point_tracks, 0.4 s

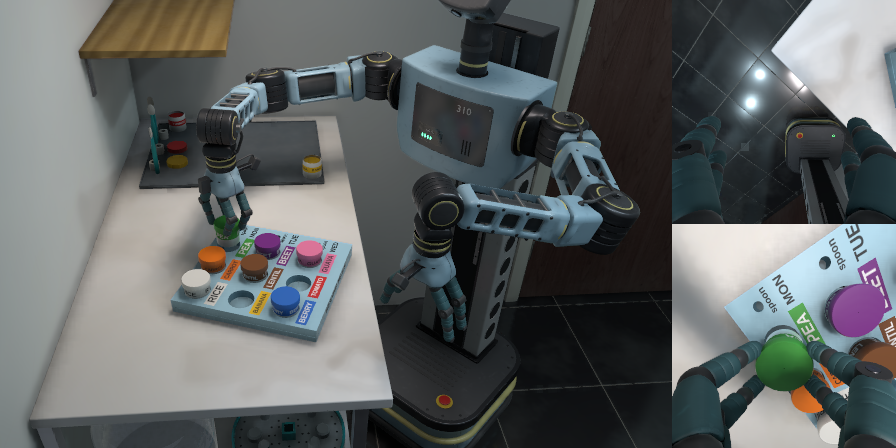R -231 -5 1309, -3 81 58, 69 44 -58, 39, tips 19 -27 130, 19 28 131, -19 27 130, -19 -27 131. L 147 145 1056, -2 81 58, -74 -40 53, 112, tips 19 66 131, 19 -66 131, -19 -66 131, -19 66 131. Base. Camera 1676, 2 -81 -58
0: (221.0, 171.2, 1.240)
1: (217.4, 214.5, 1.326)
2: (233.8, 226.5, 1.292)
3: (0.019, -0.027, 0.130)
4: (0.019, 0.028, 0.131)
5: (-0.019, 0.027, 0.130)
6: (-0.019, -0.027, 0.131)
10: (429.3, 252.9, 0.986)
11: (390.8, 290.6, 1.091)
12: (454.4, 327.5, 1.020)
13: (0.019, 0.066, 0.131)
14: (0.019, -0.066, 0.131)
15: (-0.019, -0.066, 0.131)
16: (-0.019, 0.066, 0.131)
base: (0.000, 0.000, 0.000)

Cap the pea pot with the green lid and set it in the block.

0: (220.5, 170.8, 1.241)
1: (219.0, 215.5, 1.323)
2: (231.1, 224.5, 1.298)
3: (0.019, -0.015, 0.127)
4: (0.019, 0.008, 0.124)
5: (-0.019, 0.008, 0.125)
6: (-0.019, -0.006, 0.125)
10: (429.3, 253.0, 0.986)
11: (390.9, 290.7, 1.091)
12: (454.4, 327.6, 1.020)
